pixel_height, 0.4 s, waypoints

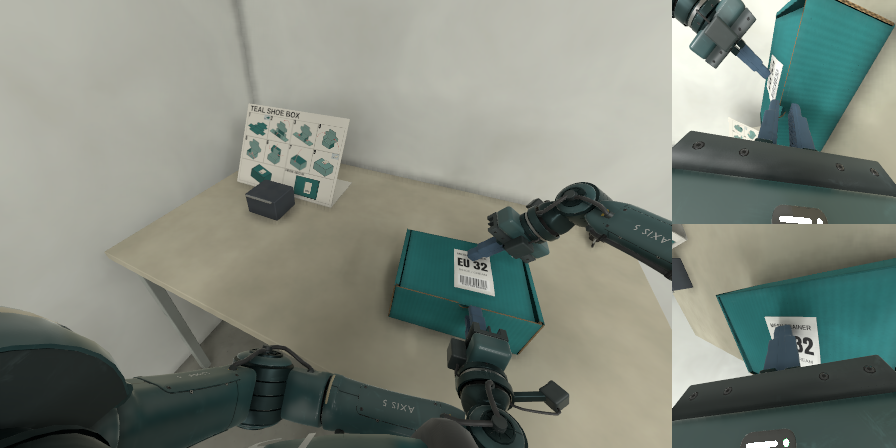R 308 433 430, -51 82 26, 79 57 -24, 0. L 252 448 282, 32 21 92, -6 98 -20, 14. Base. Head 19 39. Camera 562, 0 63 78, 100 0 0

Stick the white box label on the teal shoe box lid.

R473258125500500500501 L470319098500500500500 B500500500
